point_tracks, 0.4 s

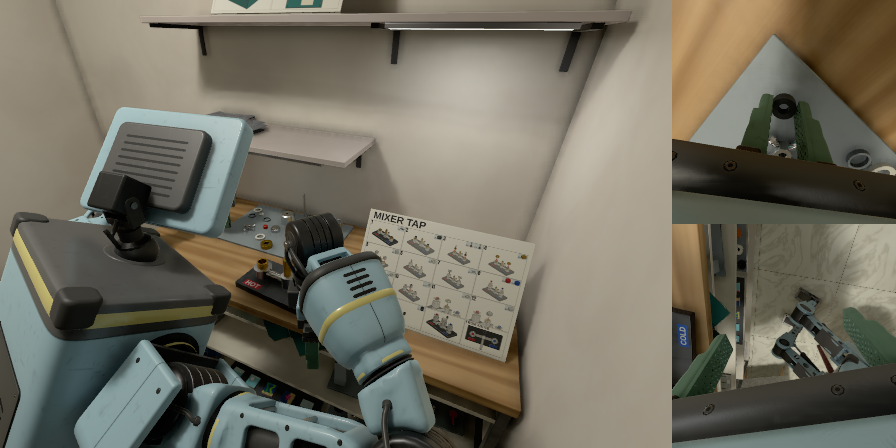R -36 202 583, -2 86 50, -4 50 -86, 110. L -430 -4 1249, -1 86 50, -8 -50 86, 23. Base. Camera 687, 1 -86 -51
0: (314.1, 282.5, 0.522)
1: (318.3, 306.6, 0.639)
2: (311.6, 363.8, 0.527)
10: (220.9, 194.3, 1.189)
11: (227.3, 219.3, 1.268)
12: (225.0, 224.7, 1.231)
base: (0.000, 0.000, 0.000)

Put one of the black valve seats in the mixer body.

0: (314.0, 282.6, 0.522)
1: (318.2, 306.8, 0.639)
2: (311.6, 364.0, 0.527)
10: (225.0, 195.6, 1.147)
11: (231.2, 221.6, 1.225)
12: (229.2, 226.8, 1.191)
